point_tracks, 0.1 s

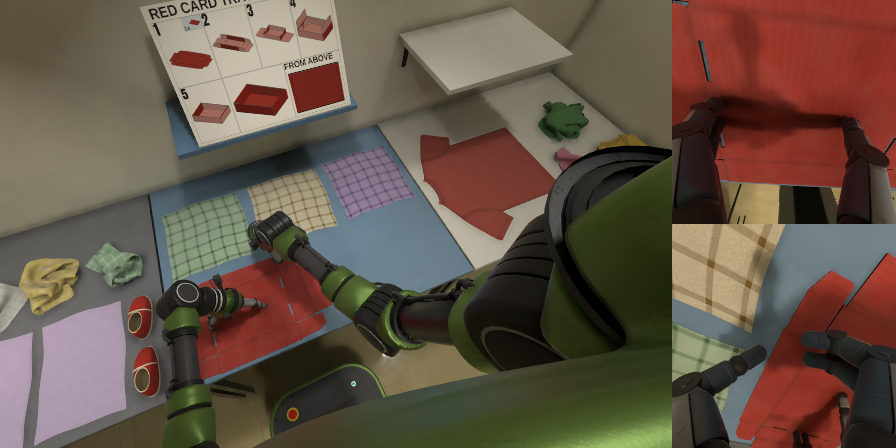R -203 92 993, 0 51 86, 79 53 -31, 34, tips 0 -26 130, 12 25 130, -12 25 130. L -281 261 915, 0 50 86, 93 -33 19, 126, tips 0 75 146, 12 -74 147, -12 -74 147. Base. Camera 939, 0 -50 -86
0: (262.1, 234.2, 0.890)
1: (263.3, 247.9, 1.002)
2: (276.0, 257.6, 0.985)
3: (0.000, -0.026, 0.130)
4: (0.012, 0.025, 0.130)
5: (-0.012, 0.025, 0.130)
10: (224.1, 302.0, 0.812)
11: (261.4, 304.6, 0.929)
12: (211.1, 324.1, 0.901)
13: (0.000, 0.075, 0.146)
14: (0.012, -0.074, 0.147)
15: (-0.012, -0.074, 0.147)
base: (0.000, 0.000, 0.000)

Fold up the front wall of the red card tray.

0: (262.1, 234.3, 0.890)
1: (263.4, 248.0, 1.002)
2: (275.9, 257.7, 0.985)
10: (224.5, 302.7, 0.815)
11: (261.9, 305.2, 0.933)
12: (211.9, 324.6, 0.905)
13: (0.000, 0.074, 0.146)
14: (0.012, -0.071, 0.147)
15: (-0.012, -0.070, 0.148)
